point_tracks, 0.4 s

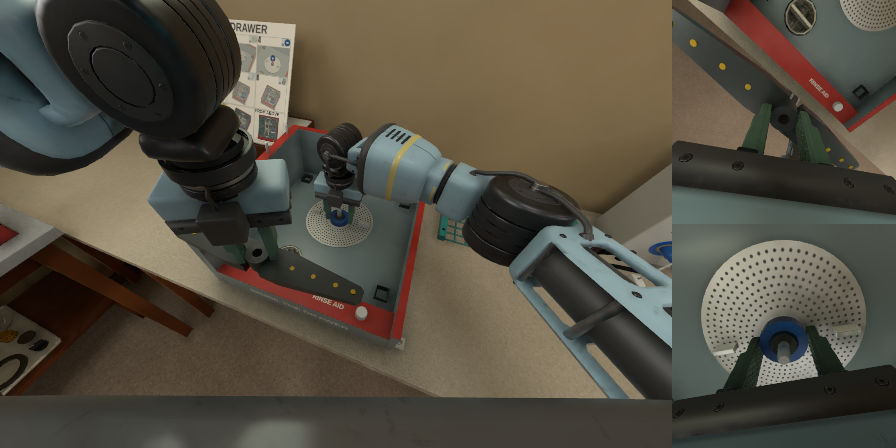R 9 -21 603, 0 64 77, 95 23 -20, 51. L -103 35 292, -1 64 77, 99 -9 10, 30. Base. Camera 501, 0 -65 -76
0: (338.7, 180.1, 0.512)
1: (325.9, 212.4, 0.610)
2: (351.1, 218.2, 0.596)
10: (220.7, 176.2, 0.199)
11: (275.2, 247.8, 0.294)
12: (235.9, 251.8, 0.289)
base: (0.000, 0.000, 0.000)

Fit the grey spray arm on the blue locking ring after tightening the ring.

0: (339.2, 180.1, 0.512)
1: (330.8, 208.1, 0.620)
2: (346.3, 222.3, 0.588)
10: (220.9, 175.9, 0.199)
11: (271.9, 248.0, 0.293)
12: (239.5, 251.3, 0.289)
